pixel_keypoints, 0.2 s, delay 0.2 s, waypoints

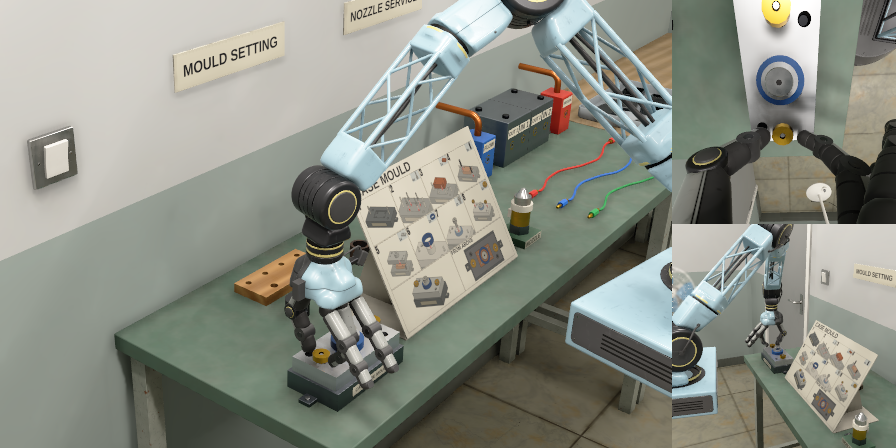R -23 206 1654, -3 89 46, 73 33 -60, 35, tips 0 -30 175, 30 125 157, 0 28 178, -30 125 157. Base. Camera 1023, 2 -89 -45

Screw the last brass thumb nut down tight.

R487591501470682493500686509t500500500i500499501m500499500r500499501 B500500500
